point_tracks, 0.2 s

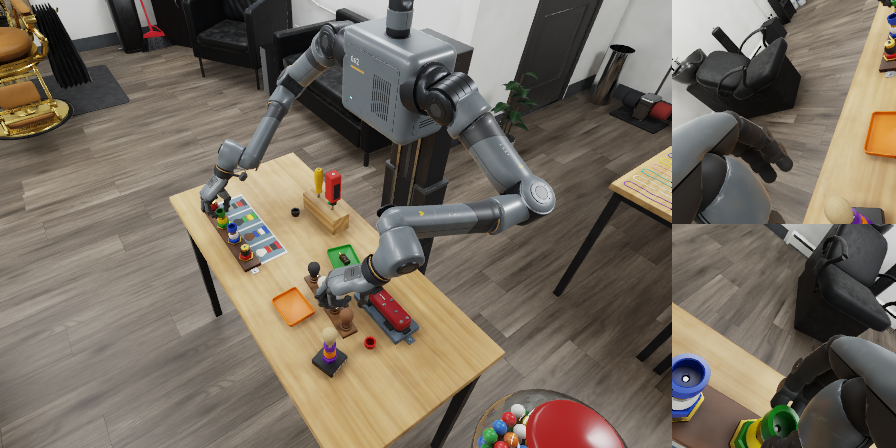R -401 -44 1450, 9 69 72, -85 43 -30, 23, tips 17 26 123, 25 66 124, 6 66 124, -13 42 57. L 19 173 941, -2 72 69, 100 7 -6, 58, tips 17 -10 124, 27 -84 125, 6 -85 125, -13 -40 66. Base. Camera 1064, 1 -72 -69
0: (208.3, 184.2, 1.364)
1: (224.9, 207.8, 1.457)
2: (213.2, 213.0, 1.444)
3: (0.017, 0.026, 0.123)
4: (0.025, 0.066, 0.124)
5: (0.006, 0.066, 0.124)
6: (-0.013, 0.042, 0.057)
10: (345.2, 265.3, 0.858)
11: (360.9, 301.5, 0.939)
12: (326.2, 298.6, 0.943)
13: (0.017, -0.010, 0.124)
14: (0.027, -0.084, 0.125)
15: (0.006, -0.085, 0.125)
16: (-0.013, -0.040, 0.066)
base: (0.000, 0.000, 0.000)

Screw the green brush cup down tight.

0: (208.3, 183.3, 1.371)
1: (223.0, 210.3, 1.452)
2: (214.8, 211.0, 1.453)
3: (0.024, 0.073, 0.098)
4: (0.023, 0.042, 0.114)
5: (0.006, 0.041, 0.112)
6: (-0.013, 0.041, 0.057)
10: (345.0, 265.5, 0.858)
11: (360.7, 301.7, 0.939)
12: (326.0, 298.8, 0.943)
